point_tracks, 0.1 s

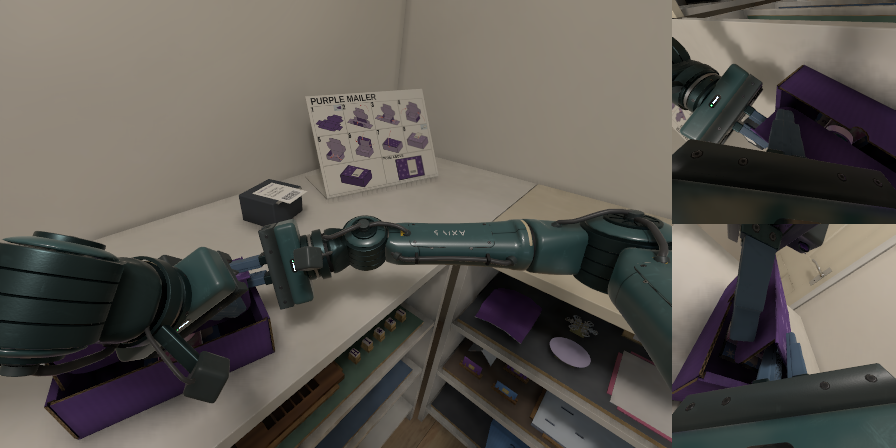R -160 77 407, -97 24 -4, -23 -96 -16, 8. L -129 104 370, 20 30 93, -80 60 -2, 0. Base. Camera 393, 0 -85 -52
0: (303.4, 257.4, 0.411)
1: (221.7, 288.3, 0.409)
2: (215.6, 269.2, 0.404)
10: (160.0, 300.9, 0.258)
11: (225.8, 310.4, 0.370)
12: (238.7, 300.8, 0.370)
base: (0.000, 0.000, 0.000)

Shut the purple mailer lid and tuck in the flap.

0: (307.5, 273.3, 0.417)
1: (225.2, 299.0, 0.414)
2: (220.2, 283.4, 0.407)
10: (163.2, 315.0, 0.257)
11: (227.9, 319.8, 0.369)
12: (240.8, 310.1, 0.369)
